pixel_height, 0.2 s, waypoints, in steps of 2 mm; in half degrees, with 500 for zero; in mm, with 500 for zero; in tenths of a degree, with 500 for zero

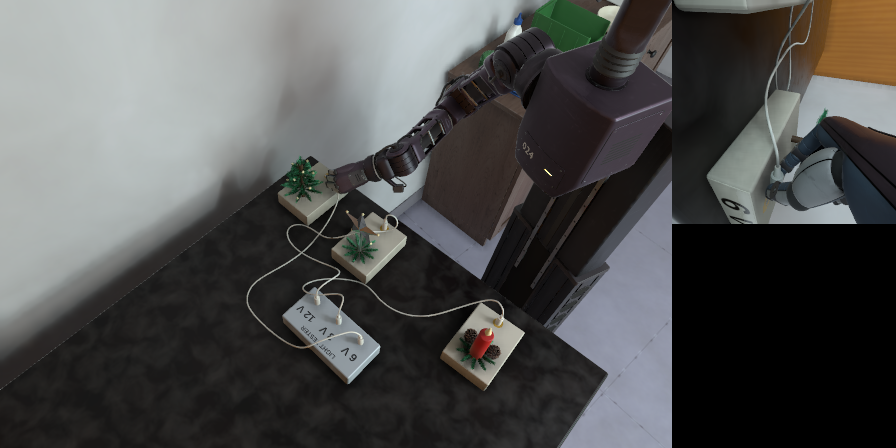R -8 1021 844, -53 61 58, -74 -1 -67, 1, tips 12 30 105, 13 52 107, 6 37 62, -8 34 56, -18 32 50. Base. Camera 2071, 0 82 57, 100 0 0

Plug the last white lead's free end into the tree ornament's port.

R332180524500501499499t502509496i502485494m500500498r500500498l501500498 B500500500
